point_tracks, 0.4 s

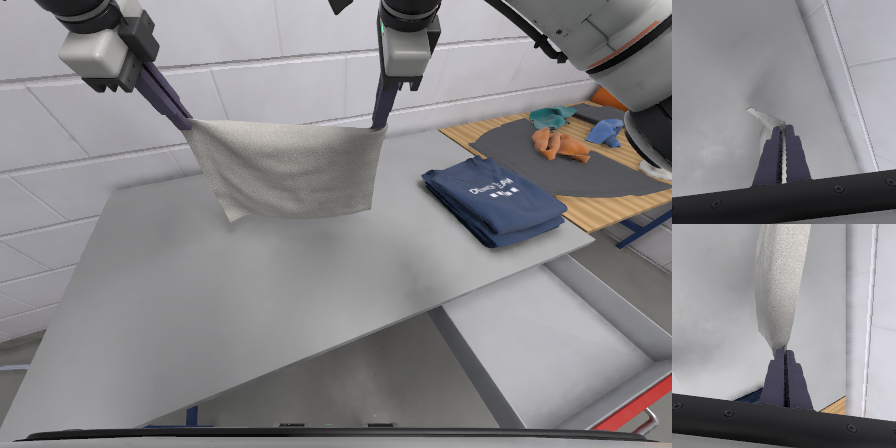R 83 -201 425, 0 29 96, -1 -96 29, 3. L -291 -198 425, -1 30 95, -1 -95 30, 6. Base. Head 0 48. Camera 1326, 0 -67 -74
0: (394.9, 52.8, 0.310)
1: (379.0, 122.0, 0.422)
2: (378.2, 112.3, 0.428)
10: (126.1, 54.7, 0.311)
11: (183.1, 113.4, 0.429)
12: (180.4, 124.6, 0.421)
base: (0.000, 0.000, 0.000)
head: (0.001, 0.838)

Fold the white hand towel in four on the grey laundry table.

0: (391.4, 78.5, 0.334)
1: (377.3, 137.4, 0.446)
2: (376.6, 128.3, 0.452)
10: (140.3, 80.1, 0.335)
11: (190.6, 128.8, 0.453)
12: (188.1, 140.2, 0.445)
